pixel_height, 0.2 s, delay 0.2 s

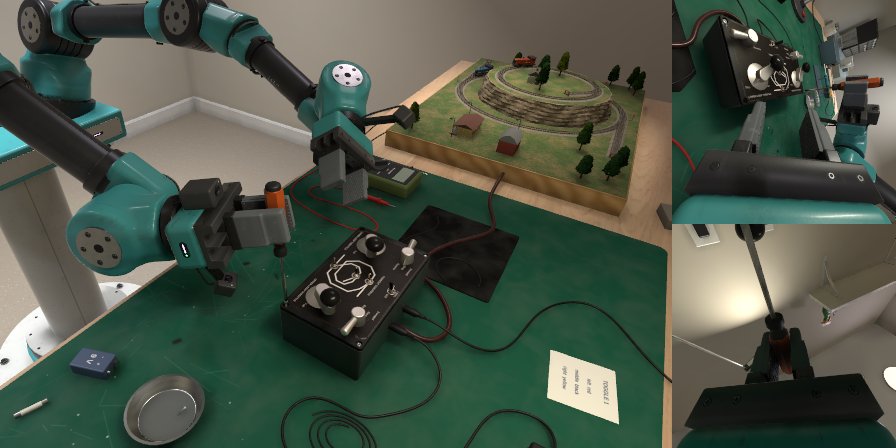R -49 282 386, 98 -20 -10, 12 7 99, 17. L 26 344 553, 2 40 -92, -63 -71 -32, 44. Camera 465, 3 60 80, 100 -4 0

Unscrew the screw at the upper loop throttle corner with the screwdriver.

R277219177491452505483 L343187121
